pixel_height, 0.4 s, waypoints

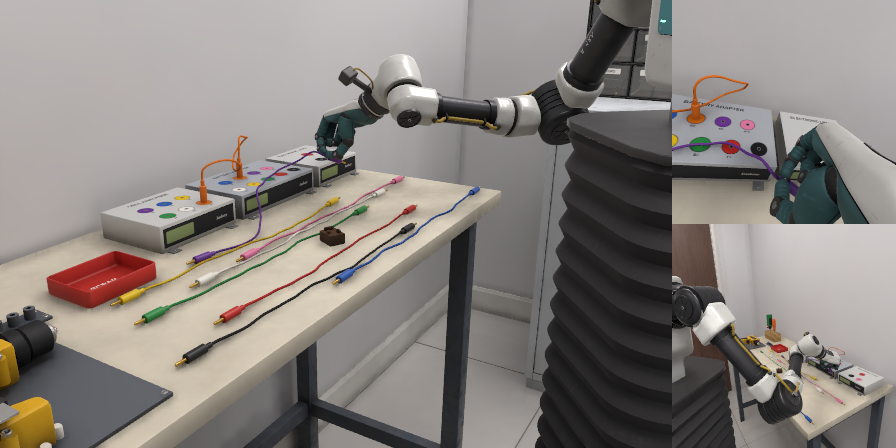R -23 317 1297, -36 93 -9, -55 -14 82, 0, tips 18 36 107, 19 53 108, 7 44 65, -10 42 58, -21 41 52. Base. Camera 390, 0 33 94, 100 1 0

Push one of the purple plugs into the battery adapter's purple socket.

R342176034517481473501t500504498i500496498m500500500r500500500l500500500 B500500500
